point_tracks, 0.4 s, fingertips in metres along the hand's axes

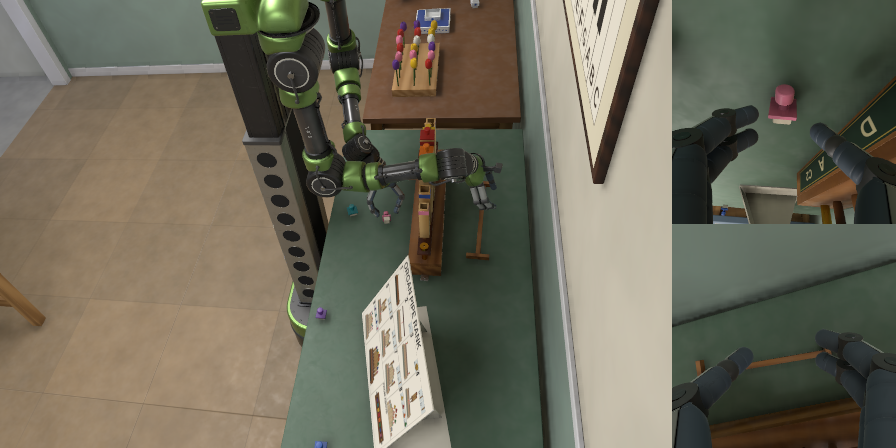R 450 -83 1660, 57 58 58, -30 80 -51, 55, tips 0 -37 146, 12 36 146, -12 36 147. L 168 -46 1901, 14 90 42, 99 -11 -9, 46, tips 0 32 145, 12 -31 147, -12 -31 147. Base. Camera 1481, -14 -64 -76
0: (472.3, 168.1, 1.590)
1: (492.0, 184.6, 1.679)
2: (487.8, 204.7, 1.641)
3 thumb: (0.000, -0.037, 0.146)
4 index: (0.012, 0.036, 0.146)
5 middle: (-0.012, 0.036, 0.147)
10: (381.7, 175.7, 1.850)
11: (395.2, 208.1, 1.898)
12: (375.5, 210.3, 1.904)
13 thumb: (0.000, 0.032, 0.145)
14 index: (0.012, -0.031, 0.147)
15 middle: (-0.012, -0.031, 0.147)
base: (0.000, 0.000, 0.000)

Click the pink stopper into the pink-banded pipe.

0: (472.3, 168.1, 1.590)
1: (492.0, 184.5, 1.679)
2: (487.7, 204.8, 1.640)
10: (382.2, 181.0, 1.869)
11: (395.4, 213.0, 1.917)
12: (376.3, 215.1, 1.922)
13 thumb: (0.000, 0.030, 0.145)
14 index: (0.012, -0.028, 0.147)
15 middle: (-0.012, -0.029, 0.147)
